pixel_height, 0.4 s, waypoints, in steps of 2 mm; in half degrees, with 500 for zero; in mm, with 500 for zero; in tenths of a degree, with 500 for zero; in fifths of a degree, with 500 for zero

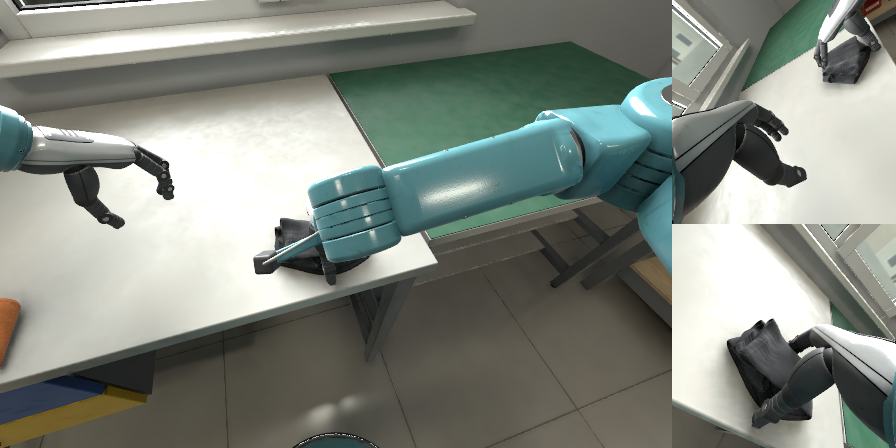R -19 377 251, 0 100 0, -19 1 98, 96, tips 15 -12 123, 21 105 125, 4 106 125. L -283 301 271, 0 100 0, -63 0 -78, 57, tips 15 -11 125, 21 -83 125, 4 -83 125. Base. Head 0 52. Camera 1192, 0 79 62, 100 0 0

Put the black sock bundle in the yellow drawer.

R323244408500498500491t500510502i500494501m500494500 L140204446500500500501t500500500i500500500m500500500 B500501500
